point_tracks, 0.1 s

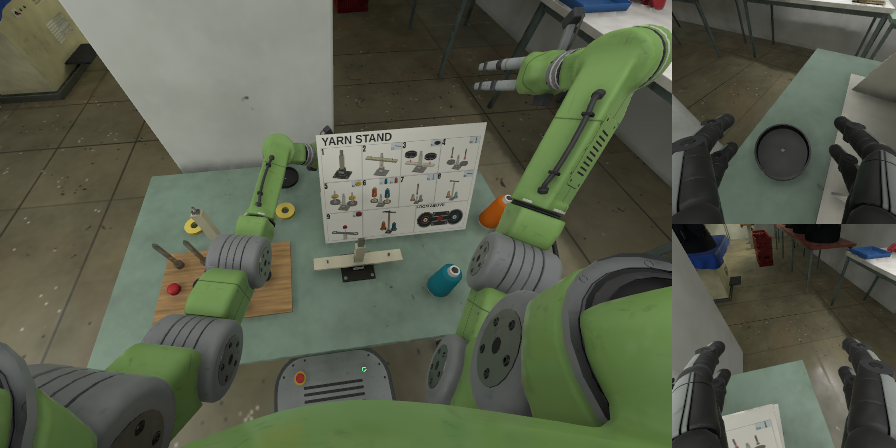R 392 -320 565, 7 -43 90, 100 7 -5, 126, tips 18 -74 147, 18 74 147, -18 74 147, -18 -74 147. L 32 -210 831, 71 -11 70, 55 71 -45, 111, tips 19 64 147, 18 -64 147, -18 -63 147, -18 63 147. Base. Camera 668, 0 -53 -85
0: (550.8, 72.4, 0.458)
1: (479.7, 75.8, 0.569)
2: (548.2, 78.9, 0.562)
3: (0.018, -0.074, 0.147)
4: (0.018, 0.074, 0.147)
5: (-0.018, 0.074, 0.147)
6: (-0.018, -0.074, 0.147)
10: (316.6, 154.9, 0.747)
11: (356.8, 170.3, 0.801)
12: (333.8, 146.0, 0.860)
13: (0.019, 0.064, 0.147)
14: (0.018, -0.064, 0.147)
15: (-0.018, -0.063, 0.147)
16: (-0.018, 0.063, 0.147)
base: (0.000, 0.000, 0.000)

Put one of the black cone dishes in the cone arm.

0: (550.6, 72.4, 0.458)
1: (479.6, 75.7, 0.569)
2: (548.0, 78.9, 0.562)
10: (319.5, 158.6, 0.767)
11: (358.6, 173.4, 0.821)
12: (335.9, 149.4, 0.880)
13: (0.018, 0.064, 0.147)
14: (0.018, -0.063, 0.147)
15: (-0.018, -0.064, 0.147)
